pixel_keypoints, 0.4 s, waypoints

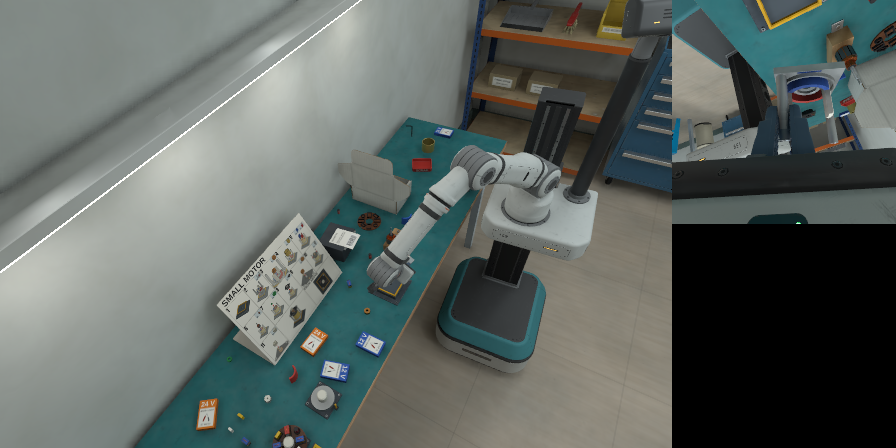R 225 130 1327, 43 -1 90, -72 -61 33, 11. Base. Camera 1273, -11 -66 -74

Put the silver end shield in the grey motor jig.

R546587535561582532556578531 B500500500
